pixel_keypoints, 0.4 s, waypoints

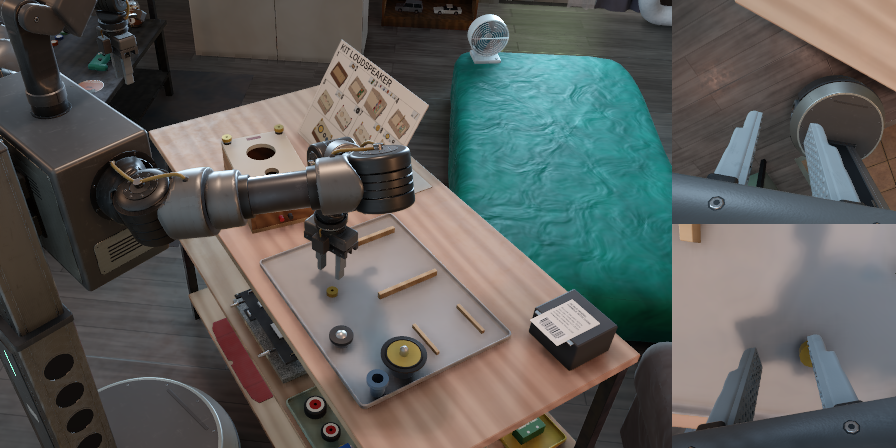R -11 96 1511, -1 77 64, 78 40 -48, 39. L -538 -377 1762, -1 77 64, 69 47 -55, 36. Base. Camera 1892, 1 -77 -64

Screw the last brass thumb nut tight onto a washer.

R494502500 L280211500295284500283272500 B500500460
